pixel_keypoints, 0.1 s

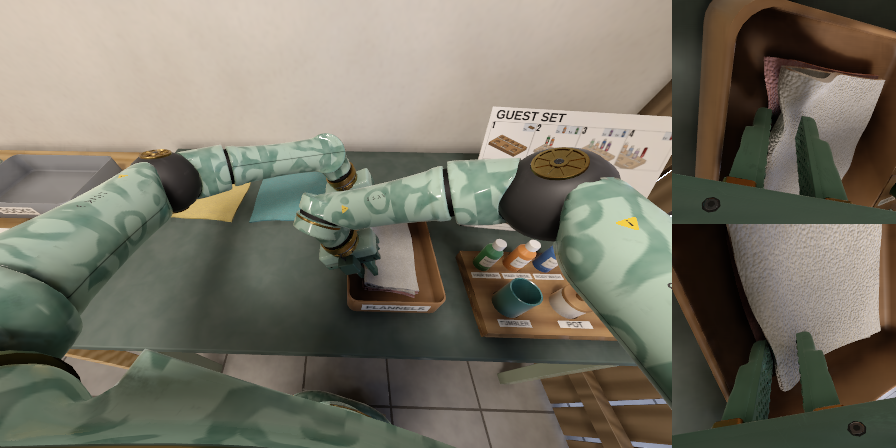R 71 105 540, 46 57 68, 89 -26 -38, 20. L 79 -33 649, 47 55 69, 88 -27 -39, 20. Base. Head 14 52. Camera 1356, 0 -62 -78

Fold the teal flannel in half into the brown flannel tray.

R507526495 L507434497534476498520482498 B500500500
